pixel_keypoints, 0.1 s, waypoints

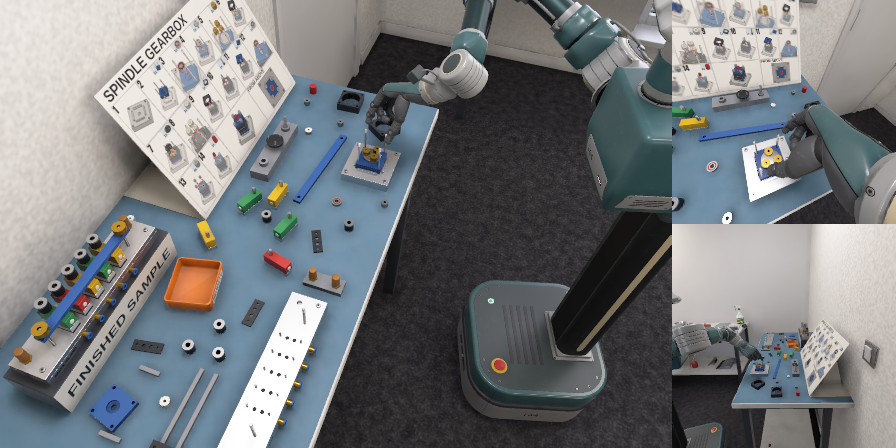R 96 -210 1171, -41 74 53, -52 -67 53, 39, tips 14 12 127, 16 84 128, 5 48 99, -11 39 85, -20 36 70. Base. Camera 915, 0 -61 -79

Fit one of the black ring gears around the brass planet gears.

R570283500556377489530335510t501478496i503517498m499543525r498541536l495528534 B500500500
